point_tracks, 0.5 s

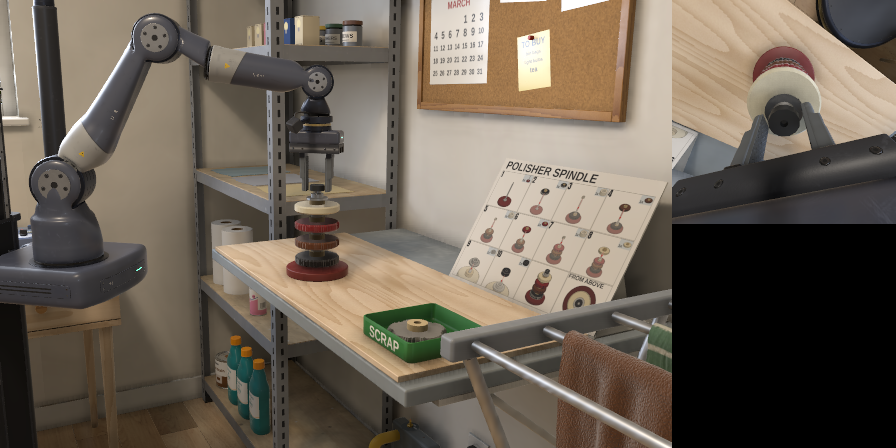R -42 -84 1499, -1 98 21, -97 -6 25, 42. Base. Camera 1277, 0 -98 -21
0: (315.8, 129.6, 1.474)
1: (329.3, 185.3, 1.491)
2: (302.3, 184.0, 1.507)
base: (0.000, 0.000, 0.000)

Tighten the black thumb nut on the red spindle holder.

0: (316.3, 129.8, 1.475)
1: (324.7, 183.3, 1.524)
2: (307.0, 186.5, 1.475)
